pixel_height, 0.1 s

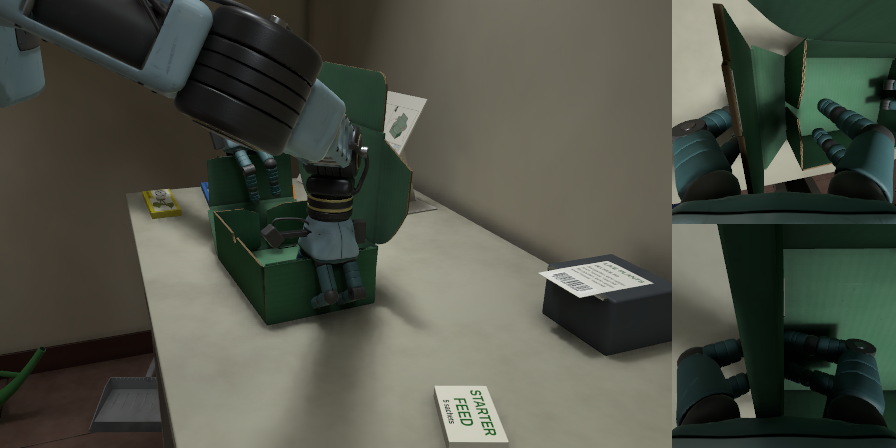R -13 387 754, -5 100 -3, -43 1 90, 3, tips 19 -14 108, 19 5 107, -19 5 107, -19 -14 108. L -129 297 996, 27 95 -15, 37 -25 -89, 66, tips 19 41 127, 19 -41 127, -19 -47 130, -19 41 127. Base. Camera 391, 0 33 94, 100 -1 0

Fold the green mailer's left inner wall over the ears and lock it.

R323311000500500502497t500512491i500485485m500485485r500518483 L249189089496500509504t500501502i500497504m500502500r500502503
